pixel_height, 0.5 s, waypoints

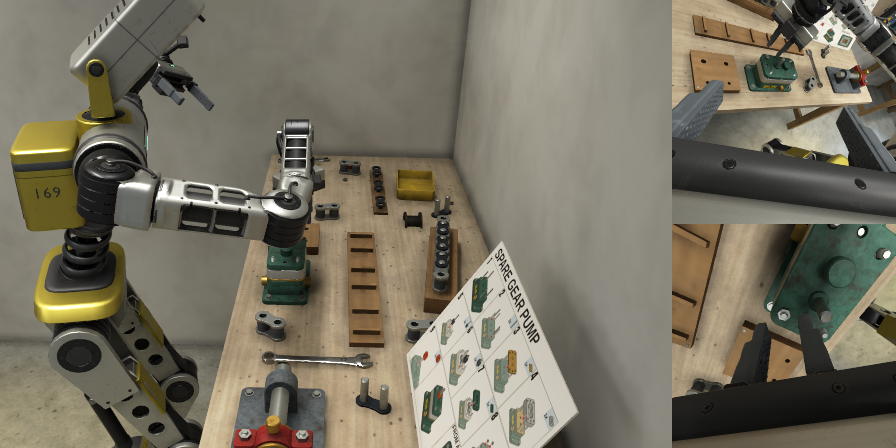R -66 688 1314, 2 100 1, -77 2 -64, 28. L -327 477 1510, 69 47 -54, -40 -37 -84, 110. Base. Camera 826, 1 47 88, 100 -2 0

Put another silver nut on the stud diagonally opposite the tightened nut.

R310217178503422464499 L193101350500500500500 B500500500
